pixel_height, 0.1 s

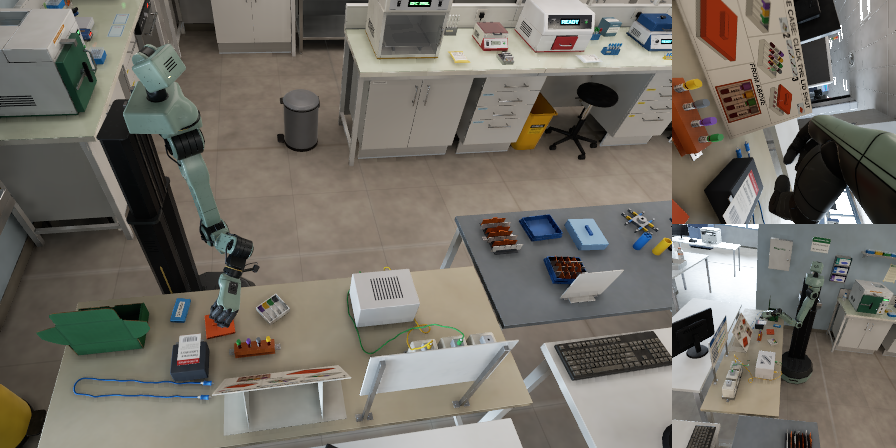R -335 1361 734, -57 76 -31, 32 -13 -94, 9, tips 22 36 128, 24 76 130, 8 52 89, -13 48 79. Base. Camera 1571, 5 75 66, 100 -6 0

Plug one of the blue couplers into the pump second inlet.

R210333193510499483501t500500501i500501500m499500501r500500501 B500500500
